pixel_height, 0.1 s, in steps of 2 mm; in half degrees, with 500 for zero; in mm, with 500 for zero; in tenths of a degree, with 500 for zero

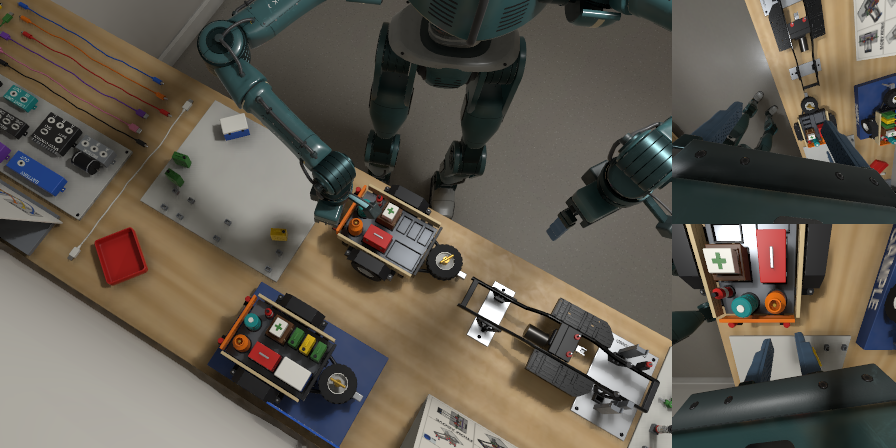R -7 1183 423, 0 100 1, -31 1 -95, 31. L 393 903 316, 0 100 -1, -89 0 -46, 110. Base. Camera 2172, 0 95 32, 100 0 0

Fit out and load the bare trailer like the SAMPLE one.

R303216491500485500500 L585215634
